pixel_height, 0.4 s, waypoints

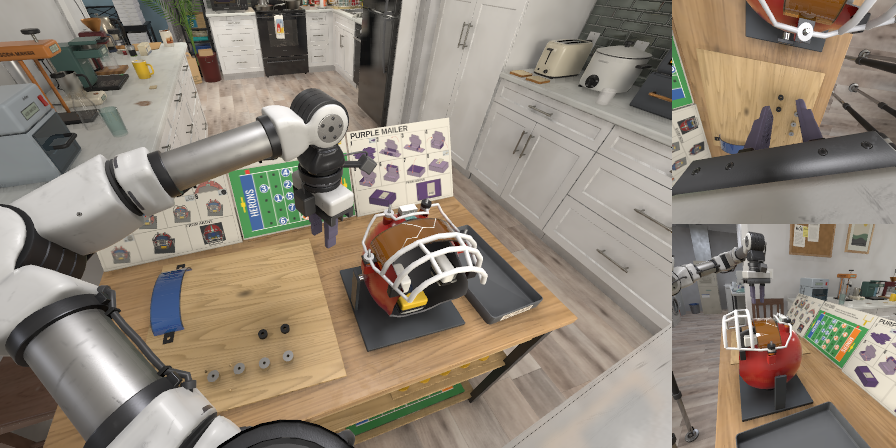R -24 383 381, 0 100 0, 62 0 -78, 33. Base. Head -25 43. Camera 700, 0 68 73, 100 0 0

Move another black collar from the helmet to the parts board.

R387197355500491500500 B500500500 E499500
